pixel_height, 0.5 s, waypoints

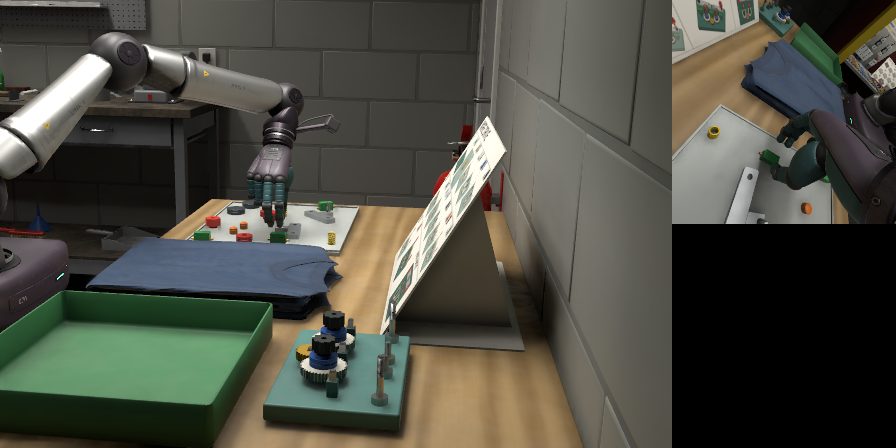R -103 354 1500, 0 100 0, -18 0 -98, 32, tips 15 23 124, 24 70 125, 6 71 125, -10 40 66, -22 39 59. Base. Camera 412, 0 24 97, 100 -2 0

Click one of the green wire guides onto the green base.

R278219054500500500500t500500500i500501500m500500500r500500499l500500500 B500500500
